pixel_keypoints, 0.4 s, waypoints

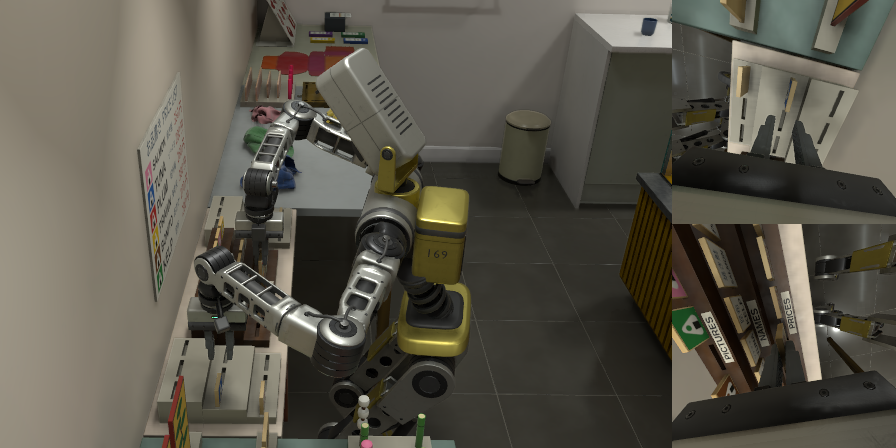R -181 85 1819, -2 86 50, 100 1 2, 7. L -232 258 1510, -3 87 50, -100 -2 -2, 26. Base. Camera 1115, 3 -87 -50

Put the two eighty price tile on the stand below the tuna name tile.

R423518510420580510428580510 L378647493370720493393720493 B500500500
